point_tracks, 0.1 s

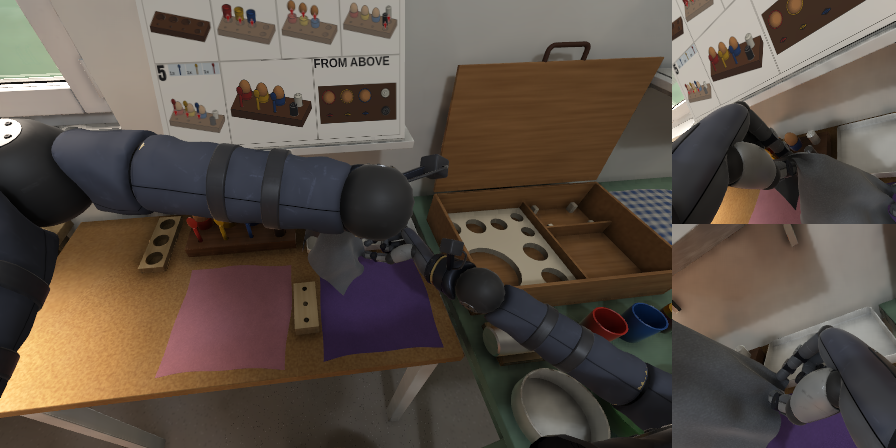R 71 51 621, -90 16 41, 16 -75 64, 5, tips 15 32 124, 15 61 126, 6 44 74, -10 40 66, -21 39 60. L -18 -33 496, -10 41 91, 48 82 -32, 0, tips 13 -40 125, 16 -53 126, 6 -45 63, -10 -43 56, -22 -42 51. Base. Head -12 46. Camera 617, 0 -69 -72
0: (427.2, 239.5, 0.571)
1: (368.1, 252.2, 0.613)
2: (369.1, 242.6, 0.629)
3: (0.015, 0.032, 0.124)
4: (0.015, 0.061, 0.126)
5: (0.006, 0.044, 0.074)
6: (-0.010, 0.040, 0.066)
7: (-0.021, 0.039, 0.060)
10: (330.0, 160.6, 0.387)
11: (327.0, 208.3, 0.493)
12: (321.5, 198.8, 0.499)
13: (0.013, -0.040, 0.125)
14: (0.016, -0.053, 0.126)
15: (0.006, -0.045, 0.063)
16: (-0.010, -0.043, 0.056)
17: (-0.022, -0.042, 0.051)
base: (0.000, 0.000, 0.000)
head: (-0.208, 0.802)

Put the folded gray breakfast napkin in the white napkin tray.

0: (424.0, 240.6, 0.572)
1: (365.2, 253.2, 0.614)
2: (366.3, 243.6, 0.630)
3: (0.015, 0.032, 0.125)
10: (330.1, 160.7, 0.387)
11: (327.1, 208.4, 0.493)
12: (321.5, 198.7, 0.499)
13: (0.019, -0.072, 0.110)
14: (0.023, -0.022, 0.109)
17: (-0.021, -0.042, 0.051)
